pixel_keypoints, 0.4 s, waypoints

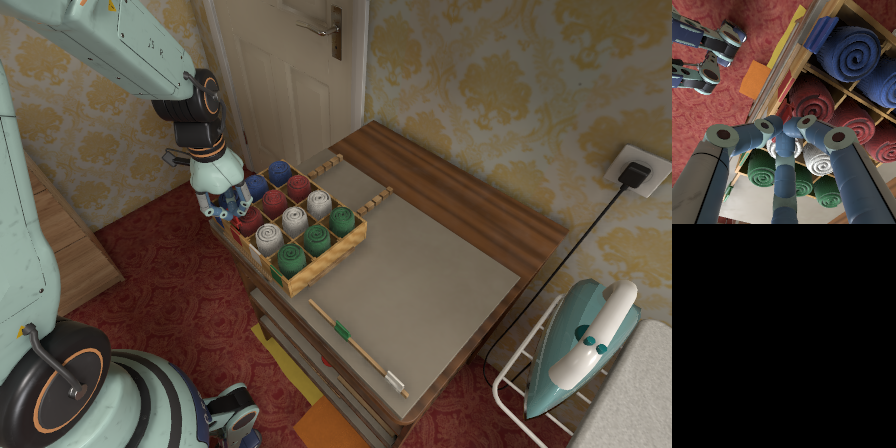R -202 -25 725, 4 63 78, 72 -56 41, 0, tips 0 -9 146, 6 4 146, -5 4 145. Base. Camera 684, -1 -64 -77

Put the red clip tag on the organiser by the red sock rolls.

R378421537385497525406476541t500525483i474480475m526480476 B500500500
